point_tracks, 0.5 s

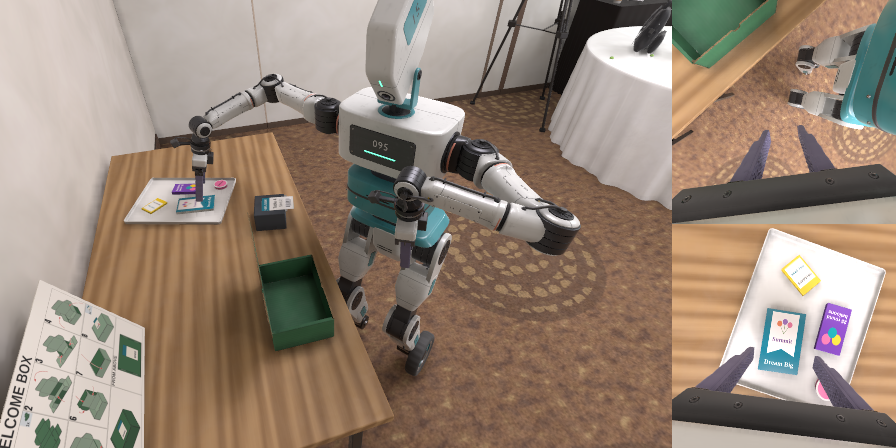R -517 -133 1516, -20 77 60, -18 -64 75, 108. L 189 82 1064, 10 66 75, 24 -74 62, 50. Base. Camera 953, 0 -76 -65
0: (199.5, 161.0, 1.443)
1: (198.3, 198.1, 1.467)
2: (200.9, 178.9, 1.564)
10: (407.0, 224.1, 0.974)
11: (407.2, 243.3, 1.086)
12: (403.8, 264.0, 1.042)
base: (0.000, 0.000, 0.000)

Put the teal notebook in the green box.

0: (196.1, 167.2, 1.451)
1: (194.9, 204.0, 1.475)
2: (197.7, 184.6, 1.572)
10: (407.0, 224.0, 0.974)
11: (407.1, 243.3, 1.086)
12: (403.8, 264.0, 1.042)
